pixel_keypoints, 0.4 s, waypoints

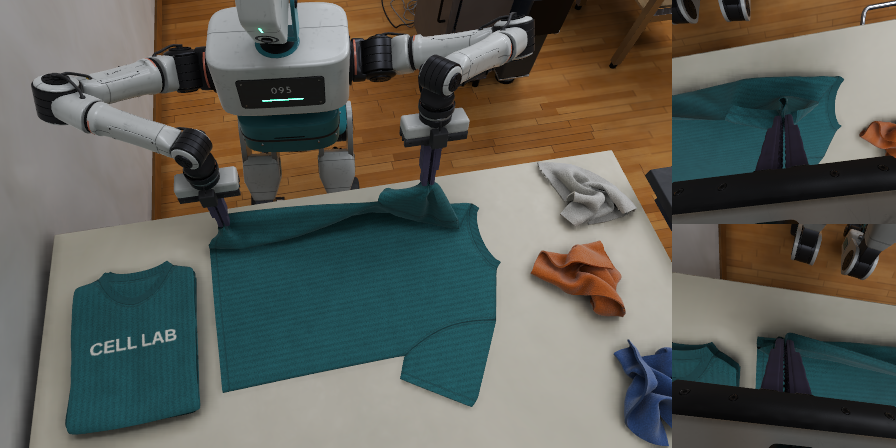R -267 -10 1117, 3 51 86, 99 -15 6, 3. L 205 -103 1059, 5 65 75, 99 -15 6, 5. Base. Camera 1871, -2 -46 -89

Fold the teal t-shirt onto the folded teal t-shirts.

R375433511384479510391477510 L593352512592415511584417512 B524500500
